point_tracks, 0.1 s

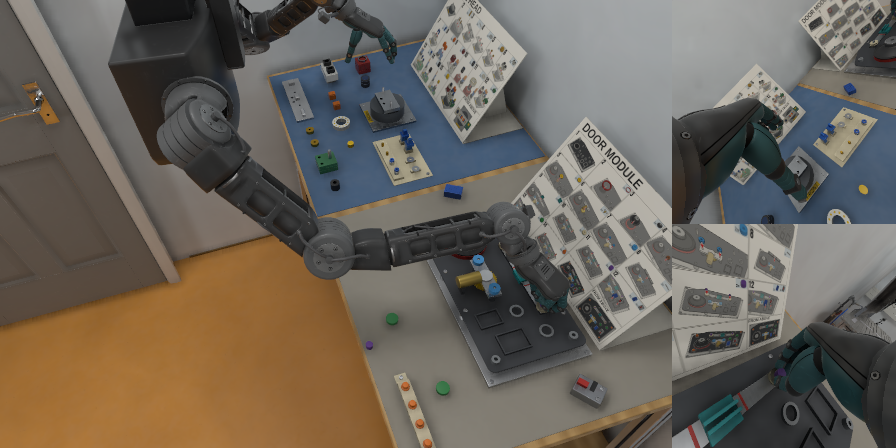R 445 164 1156, 13 65 75, 71 46 -53, 9, tips 16 35 124, 24 59 125, 6 58 125, -10 42 56. L 91 -444 1454, 8 64 76, -99 -2 13, 96, tips 15 12 123, 21 -106 124, 4 -106 125, -13 -107 122. Base. Camera 1097, -8 -63 -77
0: (552.7, 266.8, 1.066)
1: (537.2, 296.3, 1.164)
2: (549.5, 303.6, 1.149)
3: (0.016, 0.035, 0.124)
4: (0.024, 0.059, 0.125)
5: (0.006, 0.058, 0.125)
6: (-0.010, 0.042, 0.056)
10: (367.2, 16.0, 1.362)
11: (347.3, 58.0, 1.461)
12: (390.5, 57.3, 1.447)
13: (0.015, 0.012, 0.123)
14: (0.021, -0.106, 0.124)
15: (0.004, -0.106, 0.125)
16: (-0.013, -0.107, 0.122)
base: (0.000, 0.000, 0.000)

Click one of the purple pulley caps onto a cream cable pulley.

0: (552.8, 266.5, 1.066)
1: (536.4, 295.6, 1.164)
2: (550.4, 303.9, 1.147)
3: (0.016, 0.031, 0.124)
4: (0.024, 0.062, 0.125)
5: (0.006, 0.061, 0.125)
6: (-0.010, 0.042, 0.057)
